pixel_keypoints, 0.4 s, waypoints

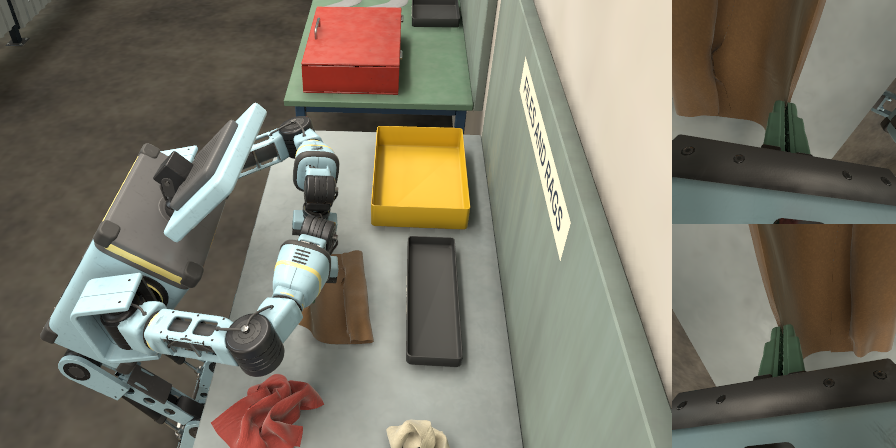R -63 179 1626, -11 76 64, 99 5 10, 2. L -67 73 1752, -12 75 65, -99 -7 -11, 2. Base. Camera 1276, -3 -76 -65

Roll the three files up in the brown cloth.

R509538489496592488502593488 L507473489495525489500526489 B500500500
